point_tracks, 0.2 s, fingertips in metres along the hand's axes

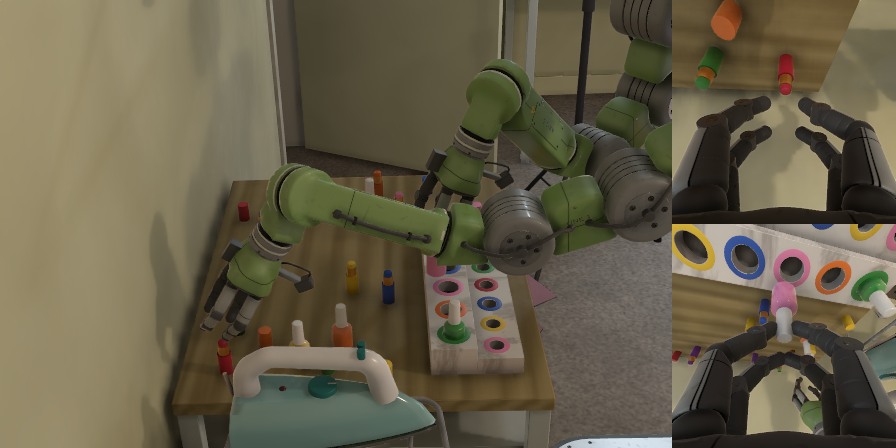R 147 13 1499, -38 83 40, 20 50 -85, 10, tips 18 -12 146, 18 14 146, -18 5 143, -18 -5 143. L -175 143 1415, -50 73 46, -3 52 -85, 27, tips 18 22 146, 18 -22 147, -18 -21 147, -18 21 147. Base. Camera 946, -5 -85 -52
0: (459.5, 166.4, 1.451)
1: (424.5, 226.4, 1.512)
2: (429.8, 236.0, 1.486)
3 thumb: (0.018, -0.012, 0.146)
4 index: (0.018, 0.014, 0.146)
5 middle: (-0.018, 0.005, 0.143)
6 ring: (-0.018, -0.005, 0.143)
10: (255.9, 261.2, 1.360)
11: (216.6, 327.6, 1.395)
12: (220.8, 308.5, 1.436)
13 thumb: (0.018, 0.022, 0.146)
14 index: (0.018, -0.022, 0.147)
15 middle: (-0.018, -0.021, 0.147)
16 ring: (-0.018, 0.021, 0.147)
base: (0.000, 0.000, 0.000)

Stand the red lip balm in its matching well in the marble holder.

0: (471.2, 177.7, 1.451)
1: (437.1, 239.1, 1.508)
2: (440.8, 245.5, 1.491)
3 thumb: (0.018, 0.006, 0.137)
4 index: (0.018, -0.013, 0.133)
5 middle: (-0.018, -0.012, 0.133)
6 ring: (-0.018, 0.013, 0.133)
10: (249.2, 268.3, 1.367)
11: (209.2, 334.0, 1.401)
12: (213.5, 314.9, 1.442)
13 thumb: (0.018, 0.021, 0.146)
14 index: (0.018, -0.021, 0.147)
15 middle: (-0.018, -0.021, 0.146)
16 ring: (-0.018, 0.021, 0.146)
